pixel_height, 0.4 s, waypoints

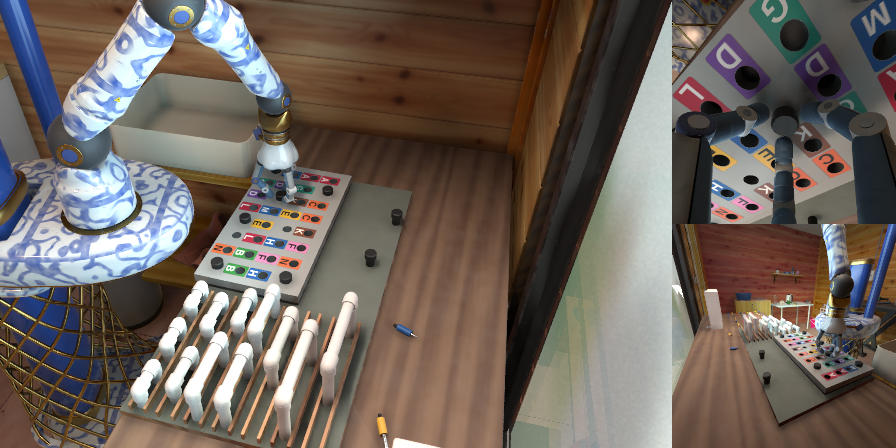R -126 860 1112, 0 100 0, 100 0 8, 32, tips 0 -23 145, 21 12 145, -21 12 145. Base. Camera 920, 0 65 76, 100 -1 0

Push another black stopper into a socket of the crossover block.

R303181100500500500516t500491501i507504501m494503501 B500500500
